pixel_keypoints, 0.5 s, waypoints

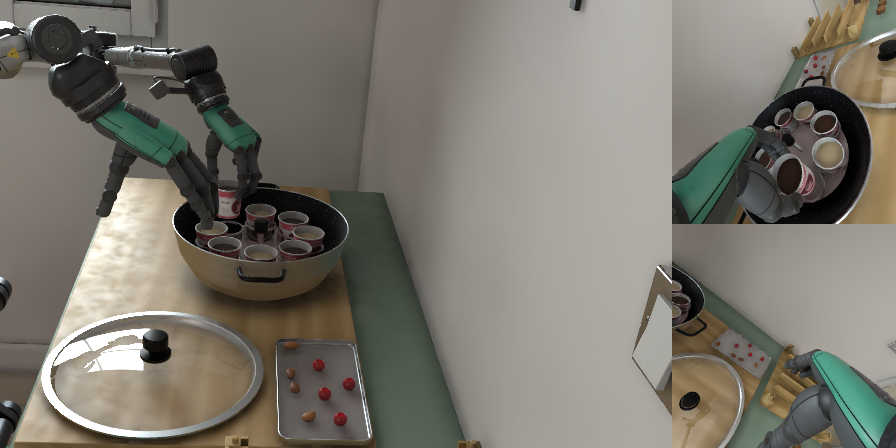R -209 -16 998, -9 90 42, 99 5 12, 96, tips 15 -12 123, 21 106 124, 4 106 125, -13 107 122, -28 104 102. L -188 -66 1507, -9 91 42, -81 -31 50, 47, tips 15 -15 125, 24 -77 125, 7 -77 125, -10 -41 61, -21 -40 55. Base. Camera 744, 9 -90 -42

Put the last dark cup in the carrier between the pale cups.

R321330500t500500500 L394382513381471510403483516t499496500i500503500m500502500r499500499l500499499 B500500500
